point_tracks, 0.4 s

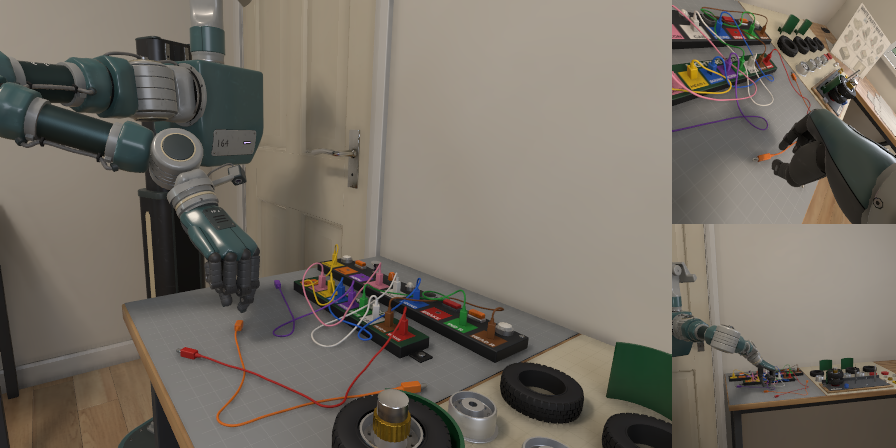R -146 110 610, -3 98 21, 82 15 -56, 7, tips 15 31 124, 16 62 125, 6 44 74, -10 40 66, -22 39 59. Base. Camera 293, 3 -98 -21
0: (232.3, 217.9, 0.585)
1: (227.3, 297.1, 0.617)
2: (240.1, 301.7, 0.602)
3: (0.015, 0.031, 0.124)
4: (0.016, 0.062, 0.125)
5: (0.006, 0.044, 0.074)
6: (-0.010, 0.040, 0.066)
7: (-0.022, 0.039, 0.059)
base: (0.000, 0.000, 0.000)

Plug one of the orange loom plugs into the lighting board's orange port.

0: (238.0, 215.2, 0.588)
1: (230.4, 294.3, 0.619)
2: (238.2, 300.2, 0.598)
4: (0.015, 0.062, 0.125)
7: (-0.021, 0.040, 0.059)
